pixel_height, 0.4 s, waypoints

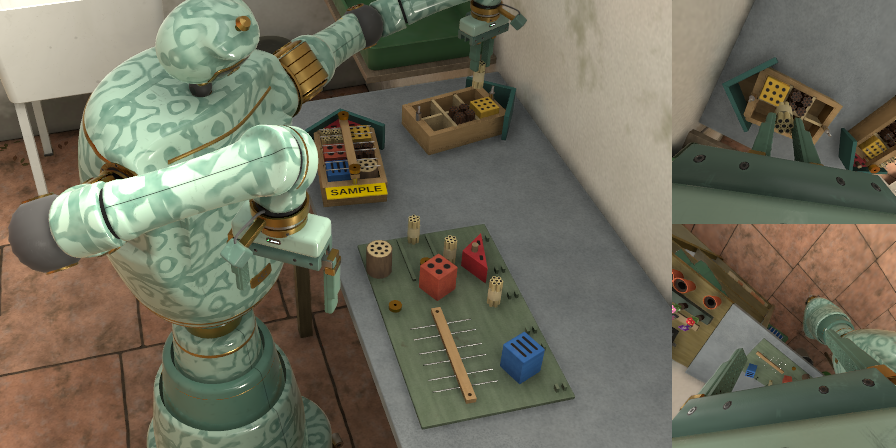R -78 806 773, 0 100 1, -94 0 35, 110. L 309 1073 1736, -1 100 -2, -80 -1 -59, 24. Base. Camera 1262, -1 67 74, 100 2 0

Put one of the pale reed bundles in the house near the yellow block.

R285289456 L482062156501496500496 B500500500
